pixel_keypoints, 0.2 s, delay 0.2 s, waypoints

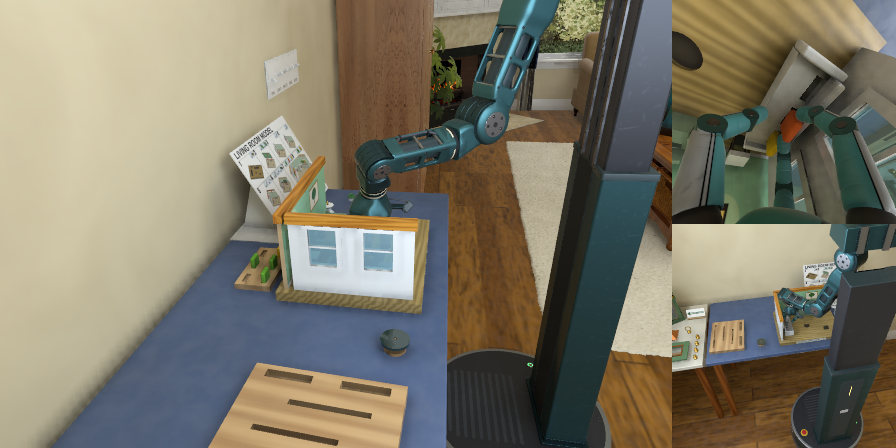R 65 73 1066, -12 95 29, -20 27 -94, 38, tips 0 -31 152, 22 13 155, -22 13 155. Base. Camera 631, -5 -89 -44

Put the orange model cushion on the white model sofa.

R533473502529544495526554507t500500500i498499499m502499499 B500500500
